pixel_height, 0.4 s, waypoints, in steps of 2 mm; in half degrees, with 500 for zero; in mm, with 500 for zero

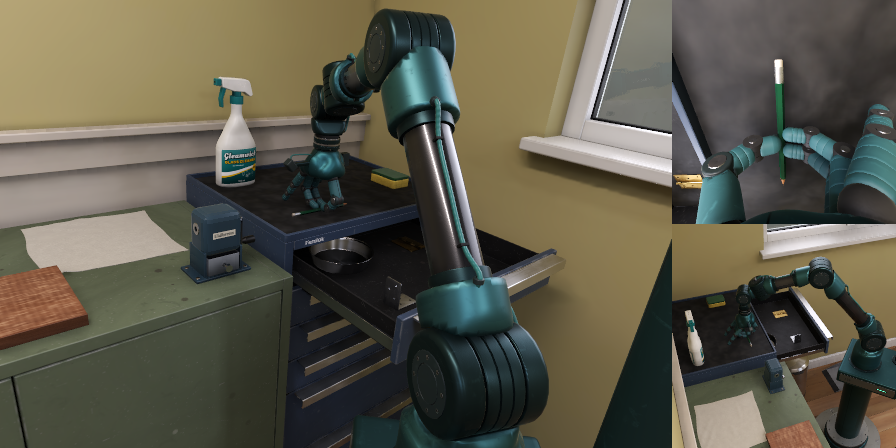R -2 394 1072, -1 100 1, -65 -2 76, 1, tips 0 -13 129, 35 96 135, 12 6 131, -12 6 131, -35 96 135. Camera 1357, 3 37 93, 100 -9 0

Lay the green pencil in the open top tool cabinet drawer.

R320207483500500500499t500504498i500496504m500496498r500496498l500493505
